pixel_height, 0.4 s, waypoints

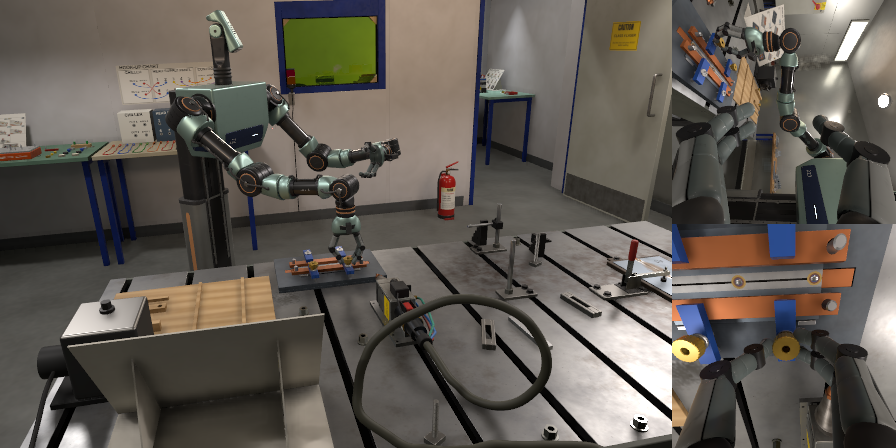R 12 638 1432, 0 100 0, 98 0 20, 19, tips 0 -18 145, 12 18 146, -12 19 147. L 86 413 1784, -52 4 -86, -8 -100 0, 64, tips 0 41 146, 12 -40 147, -12 -40 147. Base. Camera 707, -1 34 94, 100 4 0

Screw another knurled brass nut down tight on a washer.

R346258071500605500485t500522489i500481493m500481493 L363162295501500500499t500499500i500500500m500500500 B500500500
